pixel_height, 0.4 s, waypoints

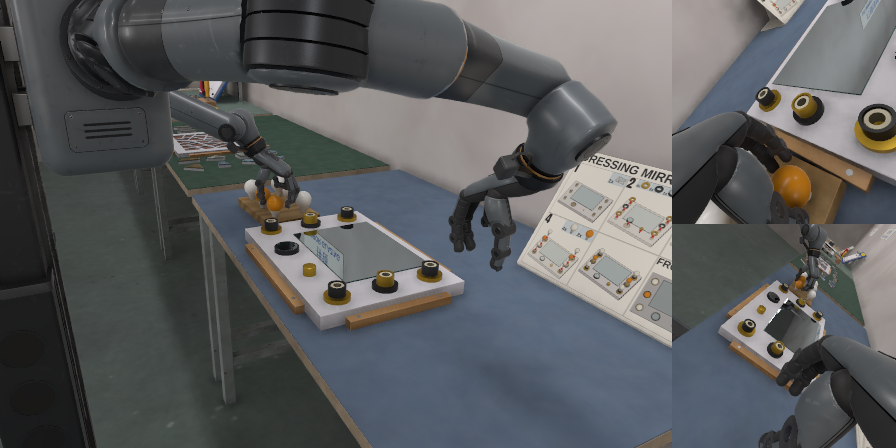R 208 296 666, -1 100 -1, -42 0 91, 51, tips 16 13 124, 27 81 125, 6 80 125, -13 40 67. L -156 436 1292, -6 100 0, -100 -6 4, 50, tips 17 -13 124, 27 -80 125, 6 -79 125, -13 -40 66. Base. Camera 507, 0 36 93, 100 -1 0

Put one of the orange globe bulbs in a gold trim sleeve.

R479249211500500500501t500500500i500500500m500500500r500500500 L275200069500500500486t500494500i499509500m500508500r500500500 B500500500
